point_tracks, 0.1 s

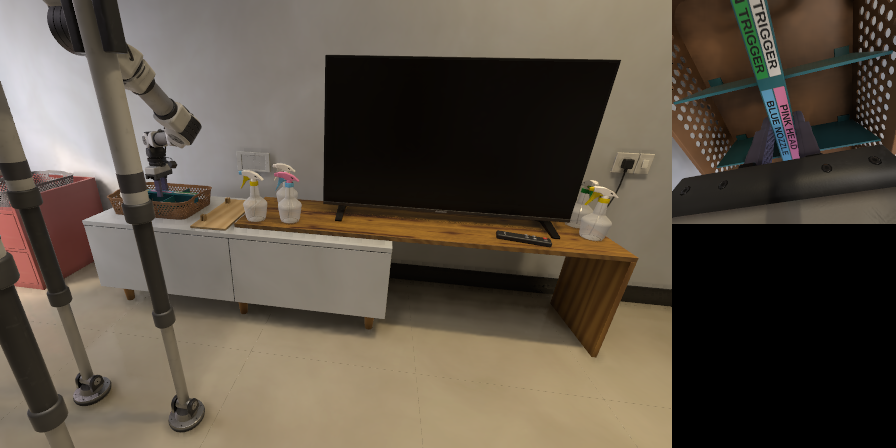R -744 -134 1408, -4 92 38, -15 37 -92, 25. Base. Camera 905, 3 -93 -38
0: (157.0, 164.2, 1.362)
1: (165.0, 190.4, 1.428)
2: (158.3, 193.4, 1.387)
base: (0.000, 0.000, 0.000)

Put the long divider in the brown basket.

0: (157.3, 166.3, 1.365)
1: (163.5, 193.2, 1.420)
2: (160.6, 194.6, 1.402)
